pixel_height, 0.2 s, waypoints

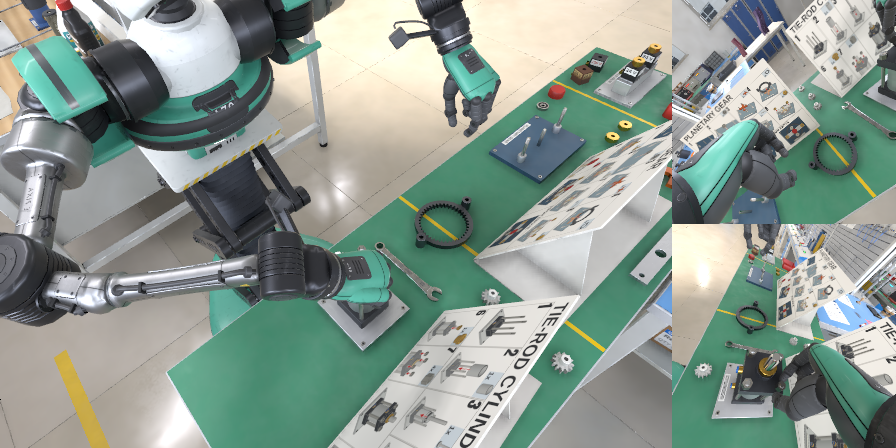R -8 581 310, -7 99 13, 95 2 31, 9, tips 15 31 124, 15 63 125, 7 45 63, -10 41 57, -22 41 51. L 193 520 607, 1 100 -1, -58 1 81, 11, tips 15 -28 124, 15 -65 125, 6 -43 74, -10 -40 66, -22 -39 59. Base. Camera 733, -6 80 60, 100 8 0

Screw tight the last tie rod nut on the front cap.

R359287153502435498499t500500500i500499500m499498507r500499506l500499504 L460125212t500500500i500500500m500500499r500500500l500500499 B500499500
